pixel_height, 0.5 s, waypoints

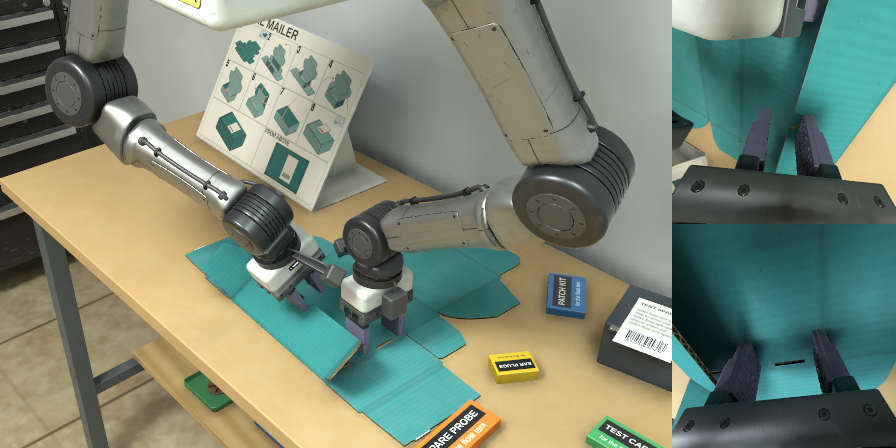R 56 758 910, 0 100 0, 78 0 63, 54. L -49 720 960, 33 90 27, -69 43 -58, 28. Base. Camera 773, 0 53 85, 100 0 0

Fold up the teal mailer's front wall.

R374338003500498500501 L281286089474500531528 B500500500
